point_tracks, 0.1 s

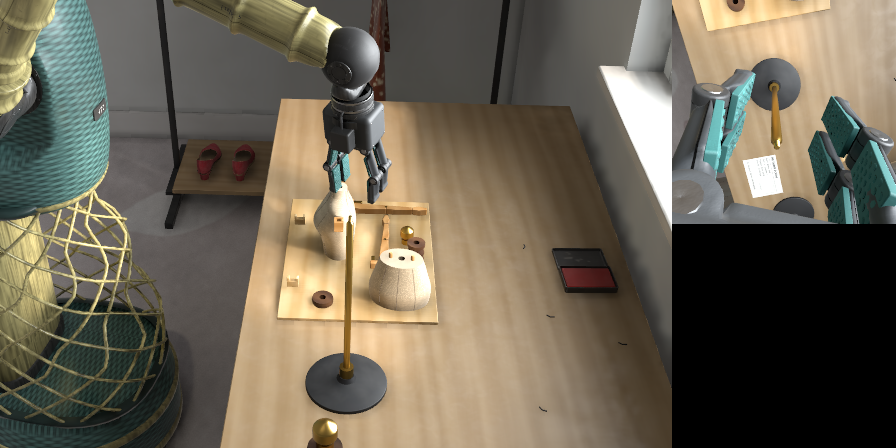R 36 -69 1466, 7 73 68, 88 28 -39, 55. Base. Camera 1220, 1 -81 -58
0: (352.9, 119.3, 1.385)
1: (336.6, 173.9, 1.481)
2: (378.2, 186.0, 1.452)
base: (0.000, 0.000, 0.000)

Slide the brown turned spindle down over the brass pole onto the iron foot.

0: (352.8, 117.2, 1.426)
1: (350.8, 158.1, 1.539)
2: (387.4, 172.7, 1.502)
